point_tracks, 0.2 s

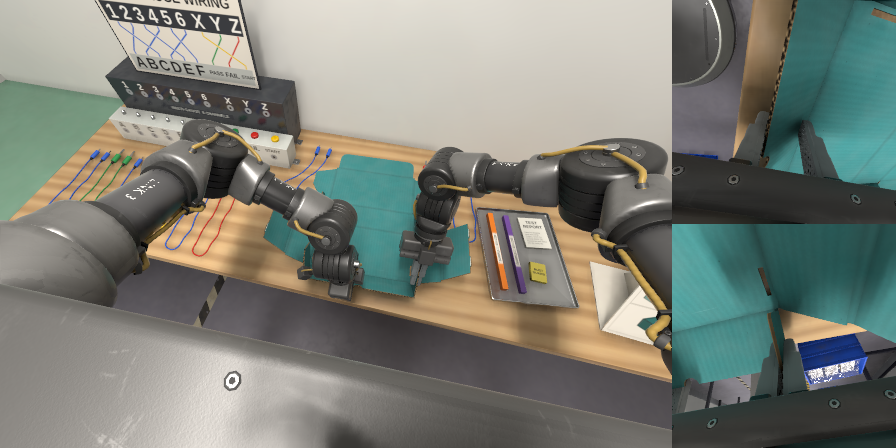R 197 136 721, -9 86 50, 98 16 -10, 2. L 35 147 751, 18 36 92, 19 -93 33, 34. Base. Camera 743, 0 -53 -85
0: (426.9, 237.4, 0.661)
1: (410.3, 277.3, 0.722)
2: (419.3, 279.0, 0.720)
10: (341.2, 270.3, 0.641)
11: (350.3, 270.0, 0.760)
12: (346.7, 290.9, 0.742)
base: (0.000, 0.000, 0.000)

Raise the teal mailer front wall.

0: (426.7, 237.5, 0.662)
1: (410.8, 277.8, 0.722)
2: (419.0, 279.3, 0.720)
10: (341.3, 270.2, 0.641)
11: (349.3, 276.4, 0.754)
12: (348.0, 284.1, 0.748)
